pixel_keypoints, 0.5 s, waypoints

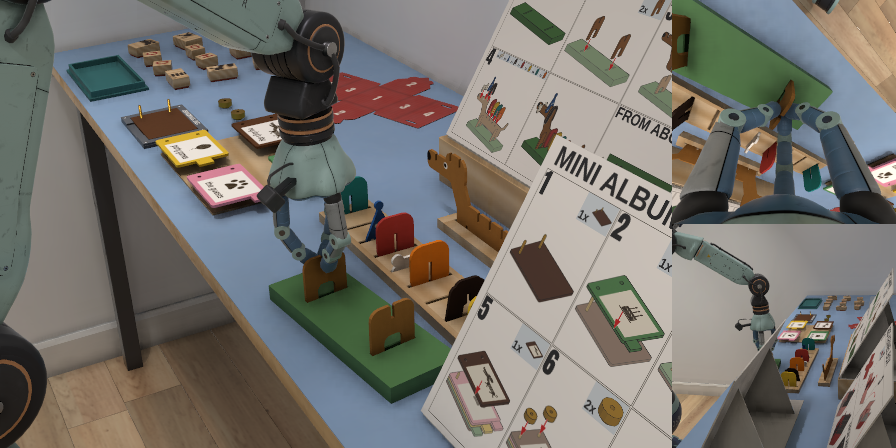R -17 37 1139, 9 89 45, -55 -34 77, 4, tips 0 -13 147, 7 5 146, -7 5 145. Base. Camera 1429, -5 -88 -46

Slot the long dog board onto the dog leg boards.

R478334480496493475481474487t500495500i507504500m492504501
